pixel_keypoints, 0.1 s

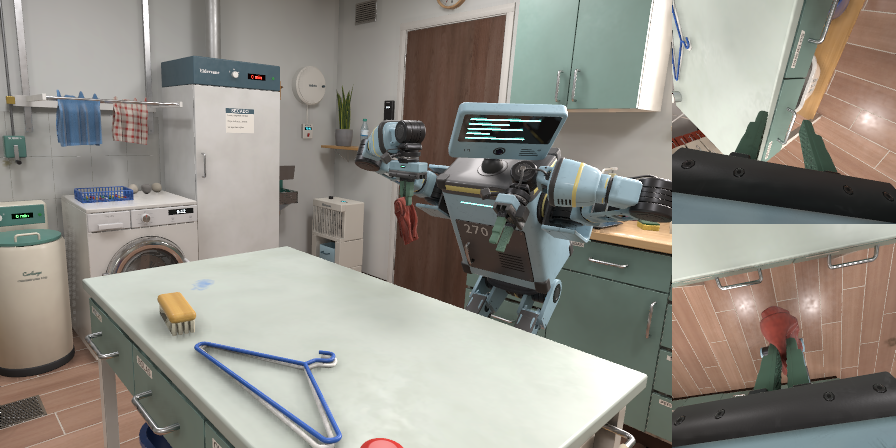R 215 -70 1482, -3 98 21, -69 -17 71, 8. L 428 51 1280, -43 87 -24, 58 47 66, 40. Base. Camera 1300, 3 -98 -20

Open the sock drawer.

R571406500573465498564464502 B495535495
